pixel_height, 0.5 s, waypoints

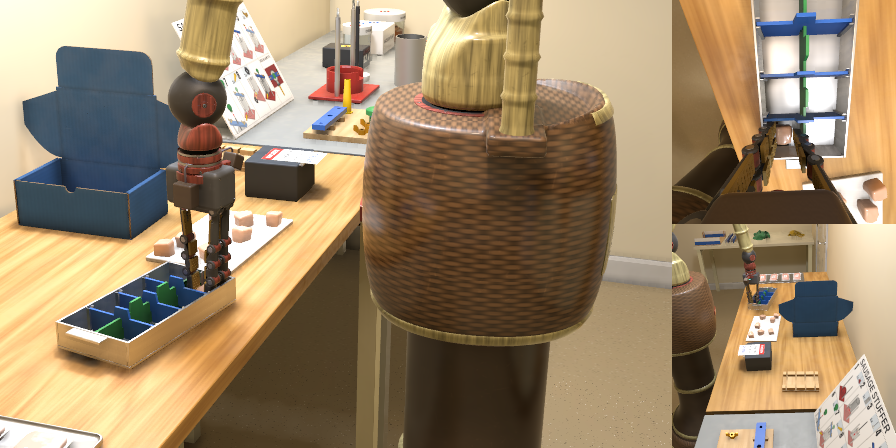R -190 627 1428, 0 100 1, -88 0 48, 30. Camera 673, 0 35 94, 100 -1 0

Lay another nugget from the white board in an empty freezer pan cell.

R207251082500498500501
